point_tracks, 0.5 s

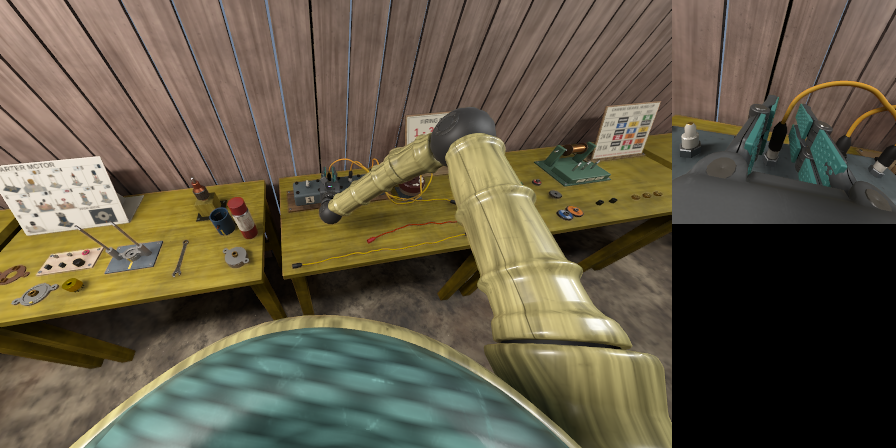R -30 -219 978, -5 -77 64, 100 -4 2, 27. Base. Camera 1548, 0 -64 -77
0: (329.0, 191.5, 0.901)
1: (322.8, 173.1, 0.977)
2: (333.5, 172.7, 0.978)
base: (0.000, 0.000, 0.000)

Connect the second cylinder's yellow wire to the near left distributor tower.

0: (329.1, 193.4, 0.890)
1: (323.1, 174.8, 0.967)
2: (333.5, 174.4, 0.968)
